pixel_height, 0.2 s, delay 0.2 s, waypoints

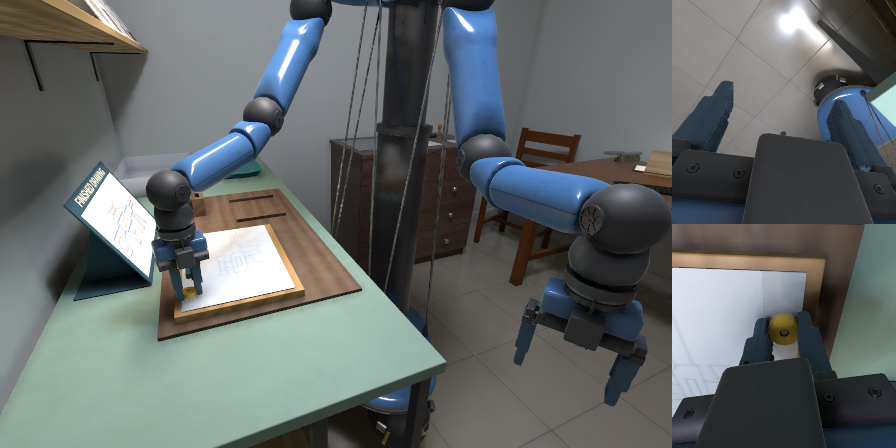R -310 432 604, 0 100 0, -82 0 -57, 27. L 310 366 335, 0 100 0, -80 0 60, 94. Base. Camera 481, 0 41 91, 100 -1 0

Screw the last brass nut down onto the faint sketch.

R188289050500602500492 L563370115 B500500500
